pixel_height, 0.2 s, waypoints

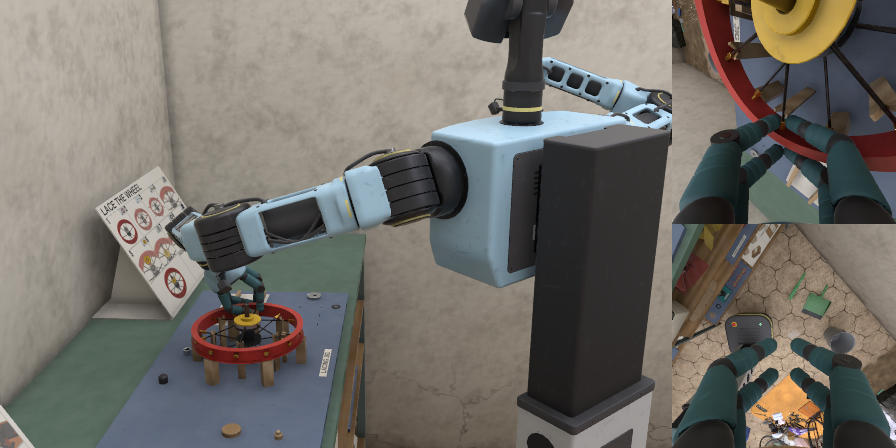R 401 350 1558, 0 100 0, 80 0 59, 13, tips 19 -14 131, 19 15 131, -19 15 131, -19 -14 131. L -184 598 1359, 50 83 23, -84 54 -11, 4, tips 18 10 130, 19 -11 130, -19 -8 129, -19 8 130. Base. Camera 683, -1 30 95, 100 2 0

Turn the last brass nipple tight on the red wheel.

R518161333t500501500i500500500m500499500 L252303089501503508501t500500500i500500500m500500500r500500500 B500500500
